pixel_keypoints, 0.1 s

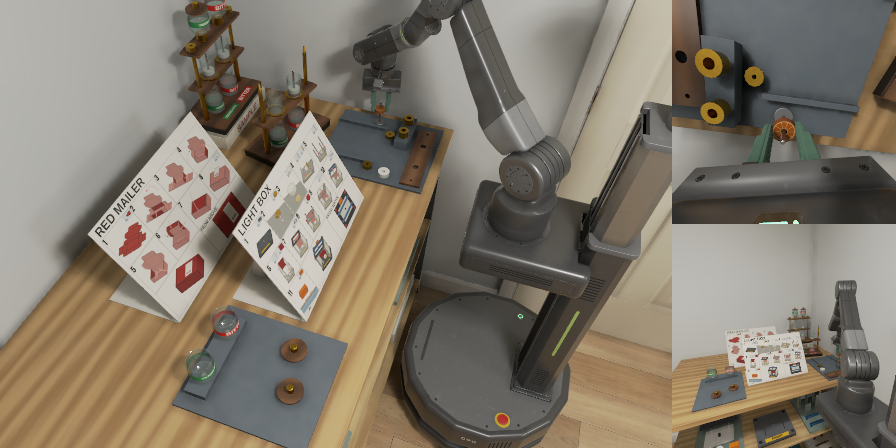R 135 -356 1752, 1 65 76, -99 -9 8, 30. Base. Camera 1165, 0 -65 -76

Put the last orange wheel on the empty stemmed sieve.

R545285512546335512540334511
